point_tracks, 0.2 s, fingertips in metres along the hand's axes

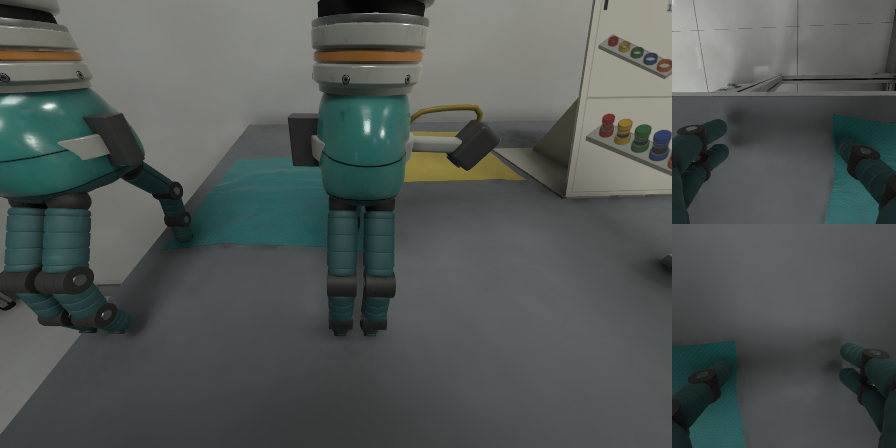R 16 40 219, 0 81 59, -2 59 -81, 92, tips 0 -53 146, 12 55 147, -12 56 147. L -180 38 220, 0 81 58, 3 -58 81, 92, tips 0 53 146, 12 -56 147, -12 -55 147. Base. Head 0 40. Camera 195, 0 -77 -64
0: (360.6, 135.1, 0.149)
1: (349.9, 229.2, 0.264)
2: (354.7, 318.2, 0.174)
3 thumb: (0.000, -0.053, 0.146)
4 index: (0.012, 0.055, 0.147)
5 middle: (-0.012, 0.056, 0.147)
10: (62.1, 133.4, 0.150)
11: (181.5, 228.2, 0.265)
12: (97.9, 315.4, 0.175)
13 thumb: (0.000, 0.053, 0.146)
14 index: (0.012, -0.056, 0.147)
15 middle: (-0.012, -0.055, 0.147)
base: (0.000, 0.000, 0.000)
head: (0.001, 0.699)

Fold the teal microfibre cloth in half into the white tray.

0: (361.1, 127.1, 0.146)
1: (350.1, 225.6, 0.262)
2: (355.2, 316.2, 0.169)
3 thumb: (0.000, -0.056, 0.146)
10: (57.6, 124.1, 0.148)
11: (180.4, 223.7, 0.264)
12: (92.9, 311.3, 0.171)
13 thumb: (0.000, 0.056, 0.146)
15 middle: (-0.012, -0.056, 0.147)
